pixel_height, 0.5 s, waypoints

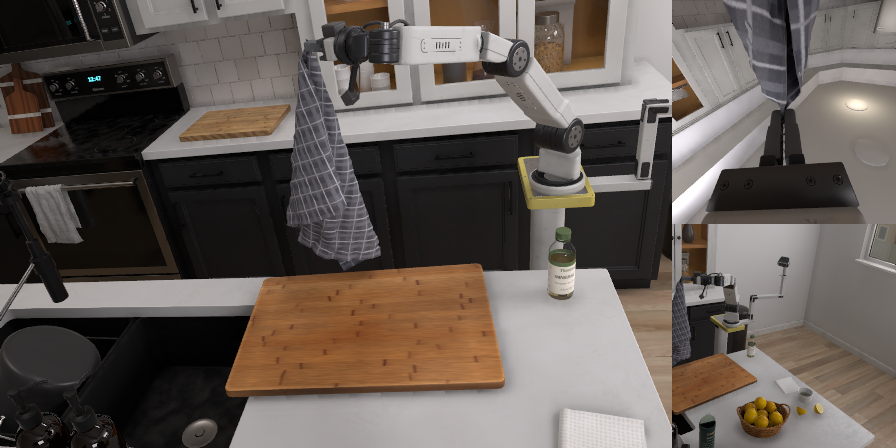R -84 228 1123, -71 3 71, -71 0 -71, 2. Camera 819, -8 49 87, 99 16 0

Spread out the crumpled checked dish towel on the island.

R341078530488501488498
